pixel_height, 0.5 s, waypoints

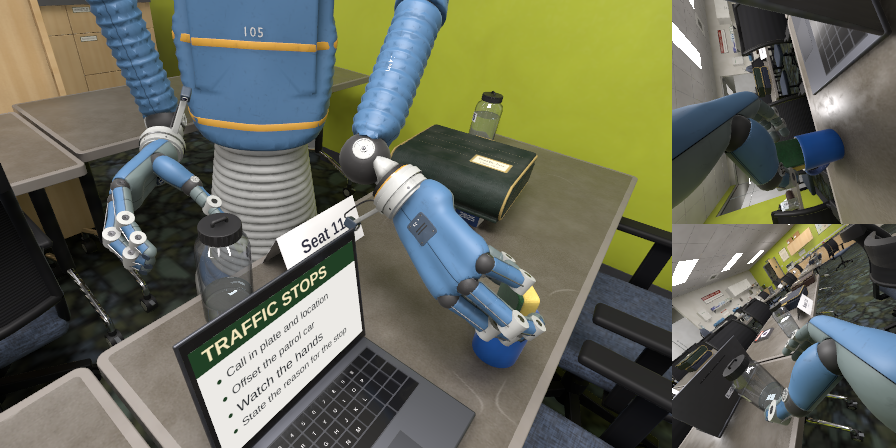R -242 432 572, 70 42 -58, -64 0 -77, 120, tips 26 1 198, 37 147 200, 7 147 199, -22 149 194. L 298 426 440, 88 47 0, 0 0 100, 78, tips 26 -23 198, 42 -127 200, 12 -127 200, -18 -65 106. Camera 559, 4 57 82, 100 -7 0

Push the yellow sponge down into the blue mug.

R182231127500500500501t501499500i500500500m500500500r500500500 L525276188500500514499t500500500i500500500m500500500r500500500
